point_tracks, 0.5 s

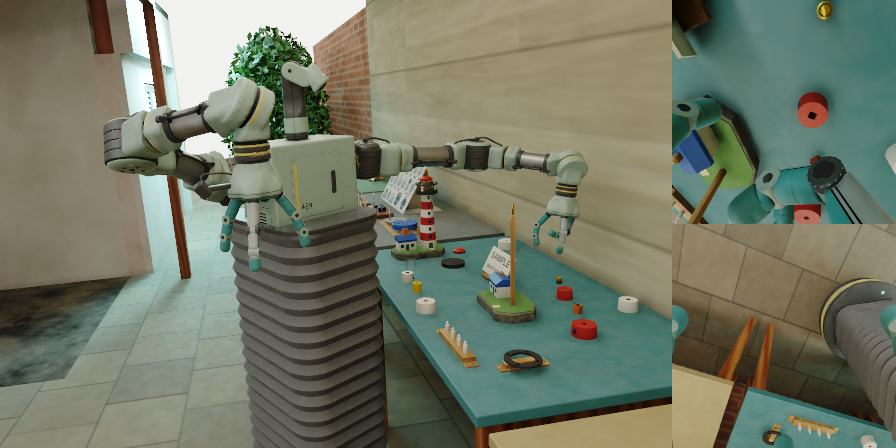R -126 42 941, 7 97 23, 0 -23 97, 142, tips 0 -82 147, 71 41 147, -71 41 147. L 656 63 1646, -11 98 18, 95 5 31, 79, tips 0 -26 103, 50 -29 146, -50 -29 146. Base. Camera 643, -7 -97 -23
0: (253.9, 177.8, 0.913)
1: (254.1, 262.0, 0.862)
2: (266.8, 235.4, 1.020)
3: (0.000, -0.082, 0.147)
4: (0.071, 0.041, 0.147)
5: (-0.071, 0.041, 0.147)
10: (562.7, 204.6, 1.624)
11: (569.0, 244.8, 1.661)
12: (541.6, 243.6, 1.630)
13: (0.000, -0.026, 0.103)
14: (0.050, -0.029, 0.146)
15: (-0.050, -0.029, 0.146)
base: (0.000, 0.000, 0.000)

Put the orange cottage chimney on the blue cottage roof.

0: (253.5, 178.2, 0.912)
1: (253.7, 262.4, 0.862)
2: (266.4, 235.7, 1.019)
10: (580.0, 231.9, 1.511)
11: (589.7, 270.7, 1.559)
12: (565.1, 277.0, 1.516)
